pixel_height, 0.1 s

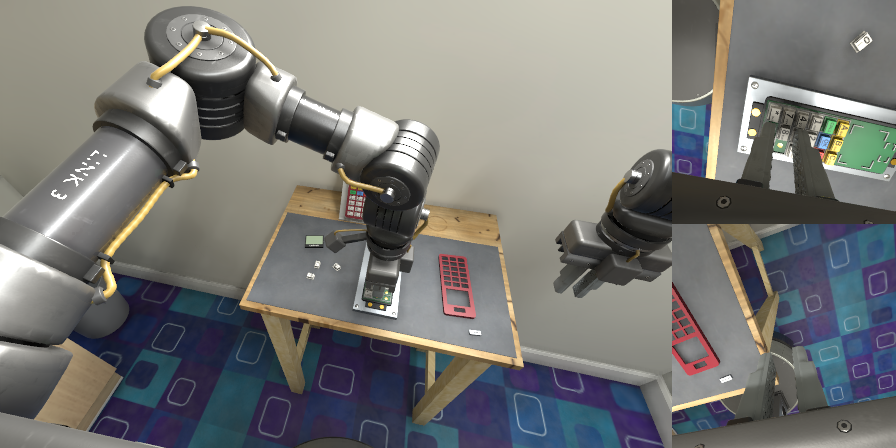R 379 430 259, 0 100 0, 96 0 -29, 18. L 81 501 305, 0 100 0, 22 0 98, 18. Base. Camera 540, 0 73 68, 100 0 0

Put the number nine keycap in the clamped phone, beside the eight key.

L378282046 B500500500
